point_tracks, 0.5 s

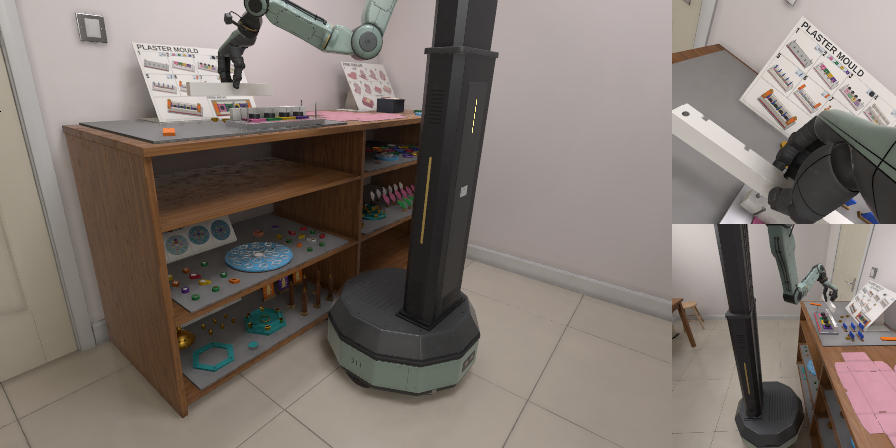R -340 -464 1274, -3 94 35, -74 -25 62, 15, tips 20 39 148, 31 73 150, 8 73 150, -14 51 67. Base. Camera 1045, 2 -94 -35
0: (229.4, 42.1, 1.233)
1: (234.9, 82.3, 1.263)
2: (228.8, 82.0, 1.285)
3: (0.020, 0.039, 0.148)
4: (0.031, 0.073, 0.150)
5: (0.008, 0.073, 0.150)
6: (-0.014, 0.051, 0.067)
base: (0.000, 0.000, 0.000)

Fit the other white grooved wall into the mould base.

0: (266.0, 46.4, 1.266)
1: (269.3, 85.4, 1.301)
2: (265.7, 85.2, 1.314)
3: (0.022, 0.064, 0.139)
4: (0.029, 0.061, 0.145)
5: (0.007, 0.061, 0.144)
6: (-0.014, 0.050, 0.068)
